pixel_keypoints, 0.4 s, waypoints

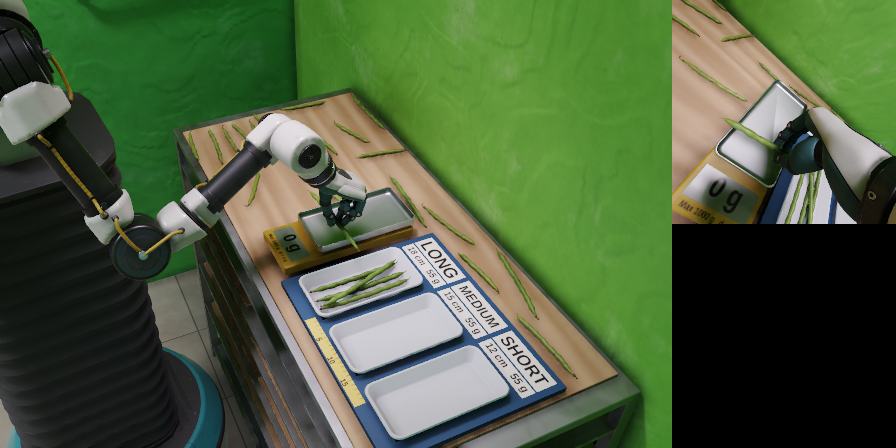R 2 -11 1368, -9 77 63, 86 -25 44, 7, tips 15 35 125, 24 57 126, 6 58 125, -10 41 63, -22 39 57. Base. Camera 966, 0 -76 -65

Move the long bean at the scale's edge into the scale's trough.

R513408526496488517505486516t501504499i500498499m500498499r500500500l500500500 B500500500
